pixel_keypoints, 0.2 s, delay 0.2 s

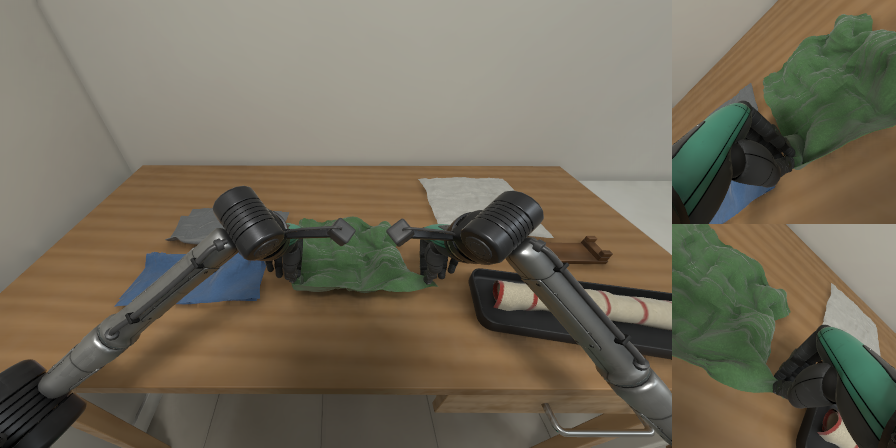R 165 91 493, 0 79 62, 3 -62 79, 0, tips 13 40 125, 17 52 126, 3 50 126, -13 47 122, -28 49 109. L -76 90 495, 0 79 61, -3 61 -79, 0, tips 13 -40 124, 19 -52 126, 4 -45 124, -13 -47 122, -28 -49 109. Base. Head 0 35. Camera 1336, 0 -76 -65

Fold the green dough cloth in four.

R604514498590595498586579506t505526489i503485494m501492496l500501500 L449513496457593502457580502t505479491i501516493m501504498r500499500l500500500 B500500500 E500500
